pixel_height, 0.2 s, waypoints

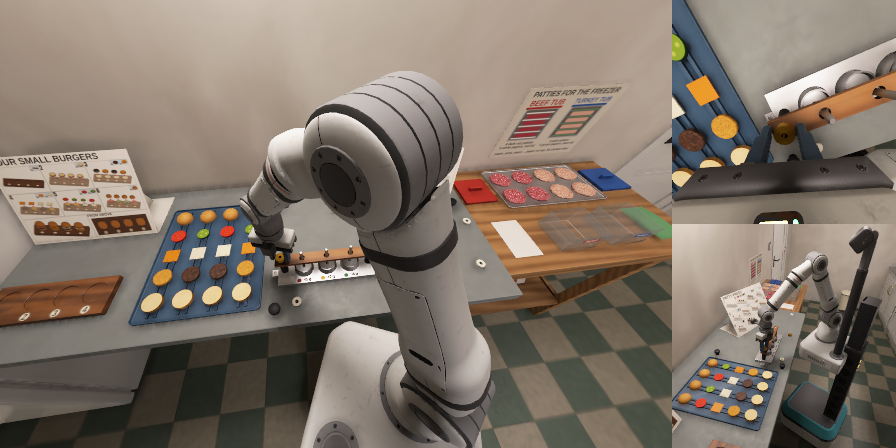R -166 583 339, -1 100 0, 98 1 -19, 36. Base. Head 15 52. Camera 684, 0 78 62, 100 0 0

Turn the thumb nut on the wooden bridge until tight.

R279256102501439500500 B500500500
